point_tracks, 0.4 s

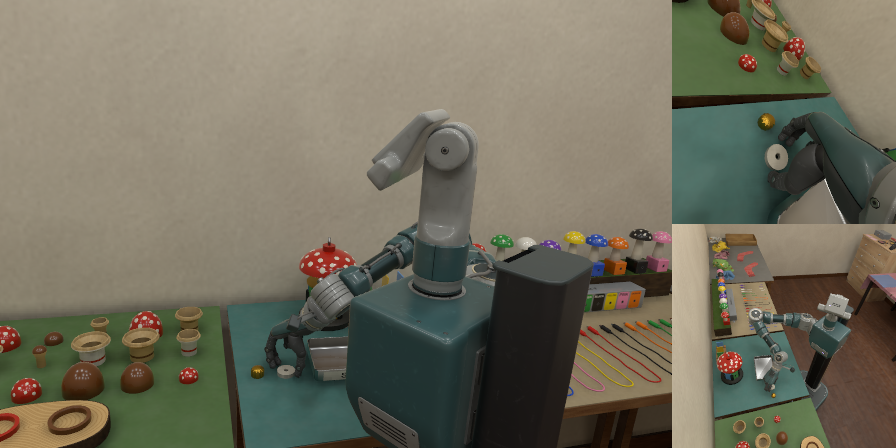R -111 316 1144, -5 96 28, -82 -20 54, 49, tips 15 14 125, 24 79 126, 6 78 125, -10 41 61, -22 39 56. Base. Camera 653, 5 -96 -29
0: (286.7, 316.3, 1.110)
1: (297.4, 370.7, 1.126)
2: (273.6, 359.7, 1.163)
3: (0.015, 0.014, 0.125)
4: (0.024, 0.079, 0.126)
5: (0.006, 0.078, 0.125)
6: (-0.010, 0.041, 0.061)
7: (-0.022, 0.039, 0.056)
base: (0.000, 0.000, 0.000)

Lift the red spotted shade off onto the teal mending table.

0: (291.2, 285.7, 1.114)
1: (301.5, 339.9, 1.131)
2: (278.1, 330.8, 1.164)
3: (0.015, 0.017, 0.125)
4: (0.024, 0.078, 0.126)
5: (0.006, 0.076, 0.125)
6: (-0.010, 0.041, 0.064)
7: (-0.022, 0.040, 0.059)
